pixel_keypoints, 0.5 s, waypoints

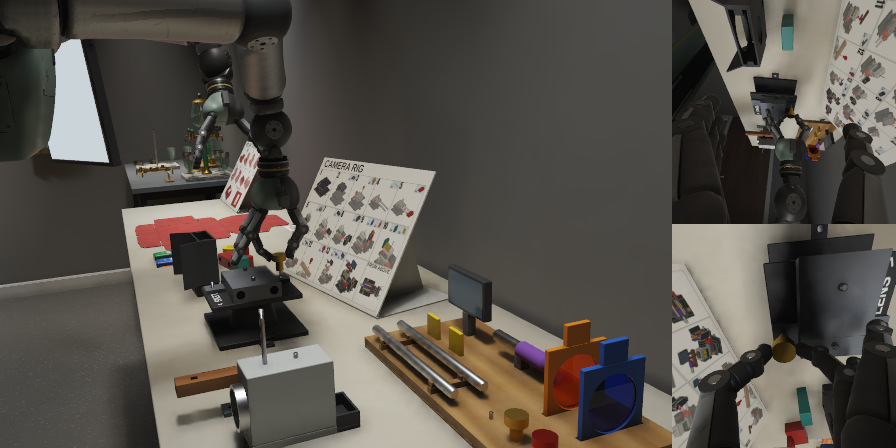R -110 53 1173, 4 98 21, -94 11 -33, 22, tips 0 -21 145, 23 89 140, 0 19 146, -23 79 145. L -230 -150 1345, 20 95 -26, 94 -11 33, 126, tips 0 76 145, 23 -74 147, 0 -74 147, -23 -74 147. Base. Camera 406, -5 -98 -21

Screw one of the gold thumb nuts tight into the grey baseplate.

R438454501450544499435547503t500510496i500501500m500484494r500501500 L387324500427394500362401500 B500500500
